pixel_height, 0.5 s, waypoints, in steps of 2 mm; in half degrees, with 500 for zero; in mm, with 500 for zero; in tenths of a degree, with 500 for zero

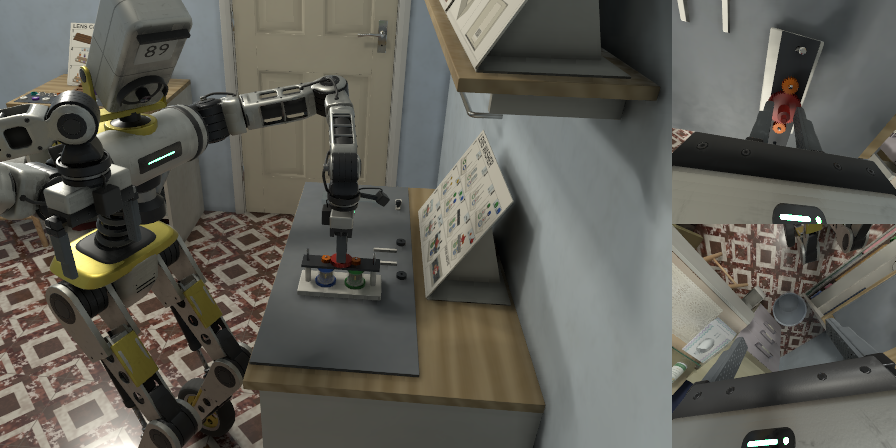R -343 459 710, 0 100 0, 49 0 87, 110. L 27 674 1049, 0 100 0, -9 0 -100, 29. Base. Camera 1539, 1 50 87, 100 -2 0

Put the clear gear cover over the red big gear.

L341244442500500500502 B500500500
